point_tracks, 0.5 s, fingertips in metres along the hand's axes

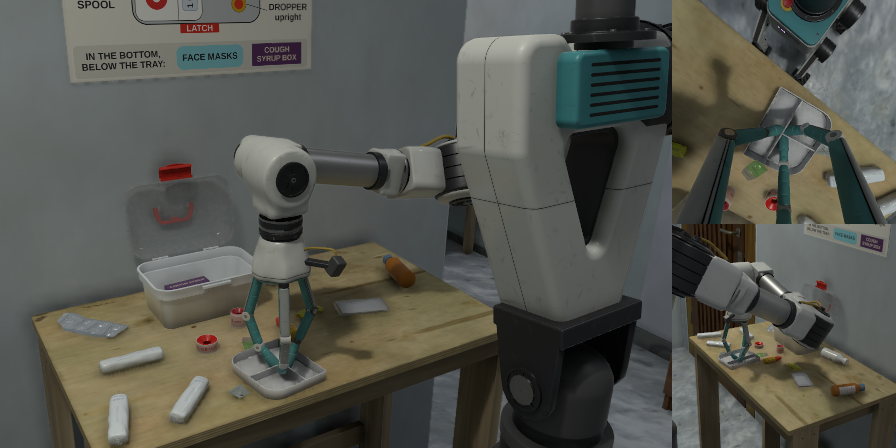R -79 205 1015, -2 94 35, -76 21 -61, 1, tips 0 -8 199, 4 3 199, -7 4 199. Base. Camera 558, 3 -94 -35
0: (280.3, 288.9, 0.973)
1: (286.8, 360.8, 1.021)
2: (275.0, 365.7, 1.008)
3 thumb: (0.000, -0.008, 0.199)
4 index: (0.004, 0.003, 0.199)
5 middle: (-0.007, 0.004, 0.199)
base: (0.000, 0.000, 0.000)

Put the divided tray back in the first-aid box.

0: (279.9, 279.5, 0.969)
1: (286.0, 352.3, 1.017)
2: (274.9, 356.8, 1.004)
3 thumb: (0.000, -0.001, 0.196)
4 index: (-0.004, -0.003, 0.195)
5 middle: (0.000, 0.000, 0.196)
